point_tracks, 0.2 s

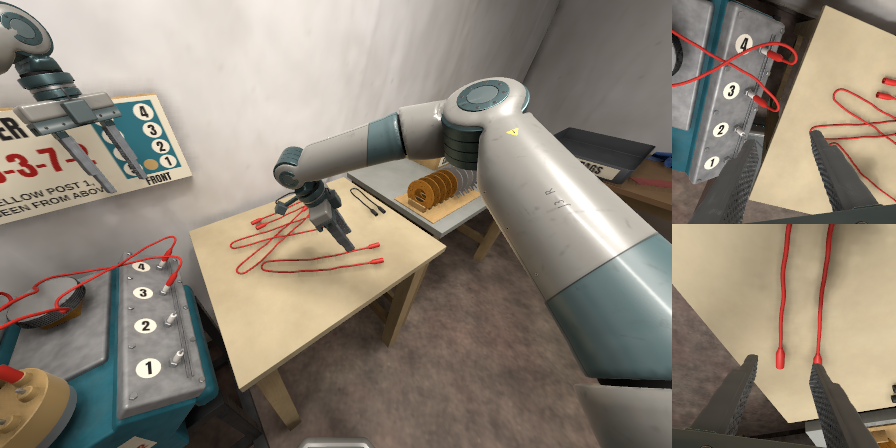R 33 41 649, 48 62 63, -9 -67 73, 56. L -477 -99 517, 19 80 57, 44 -58 68, 56. Base. Head 0 40. Camera 573, 0 -76 -65
0: (325.3, 209.7, 0.574)
1: (348.3, 247.4, 0.621)
2: (344.9, 228.1, 0.677)
10: (80.9, 123.8, 0.449)
11: (141.4, 172.1, 0.543)
12: (105.2, 187.4, 0.491)
base: (0.000, 0.000, 0.000)
head: (-0.001, 0.700)

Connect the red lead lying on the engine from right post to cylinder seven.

0: (341.7, 215.6, 0.587)
1: (369.9, 247.6, 0.632)
2: (362.2, 229.3, 0.688)
10: (79.7, 133.2, 0.465)
11: (144.2, 174.1, 0.563)
12: (118.7, 190.9, 0.505)
head: (0.000, 0.699)
